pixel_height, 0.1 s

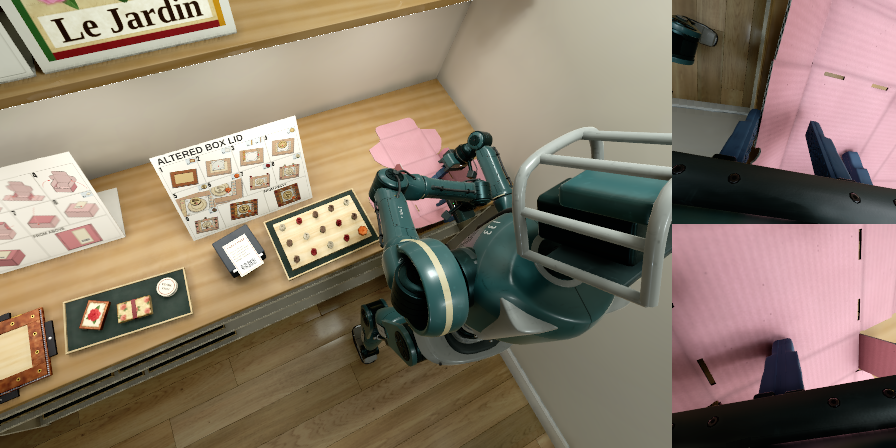R 475 1046 659, -40 90 -16, -81 -44 -38, 0. L 473 1013 502, -9 98 17, -41 -20 89, 52. Base. Camera 1063, 9 91 40, 100 -9 0

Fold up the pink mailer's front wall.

R435179009498500499501 L441204062493499492498 B500500500
